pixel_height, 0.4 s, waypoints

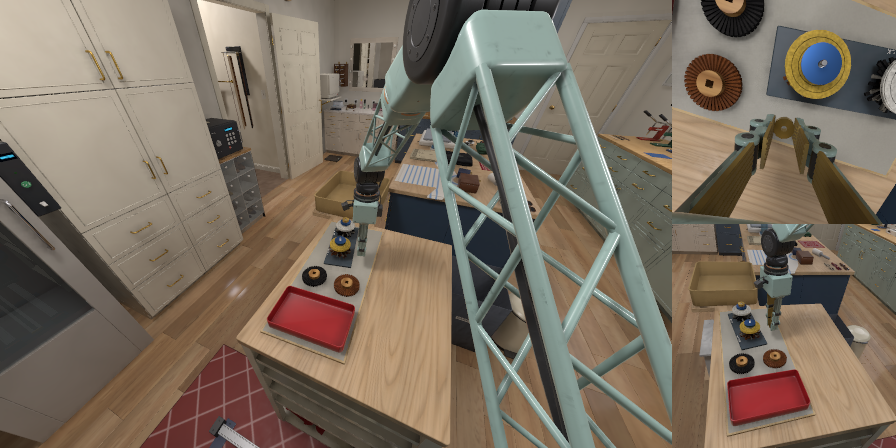R 106 623 688, 0 100 0, 15 0 99, 29. Camera 719, 0 59 81, 100 0 0

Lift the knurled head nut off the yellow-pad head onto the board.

R361255052500504500491
